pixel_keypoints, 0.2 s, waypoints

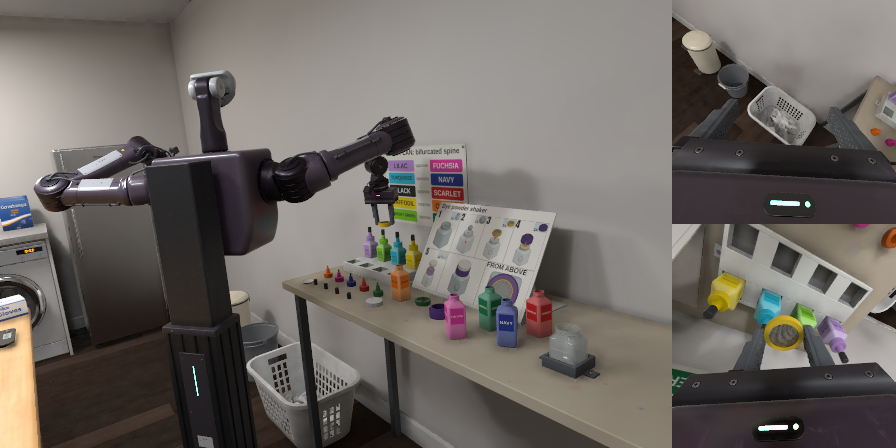R 175 -10 1644, 18 93 33, -89 0 46, 46. L -528 -129 1741, 43 43 80, 90 -10 -43, 110. Base. Camera 509, -9 -98 -18

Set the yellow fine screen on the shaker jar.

R535450490547497491533497488 L339424501 B500500500
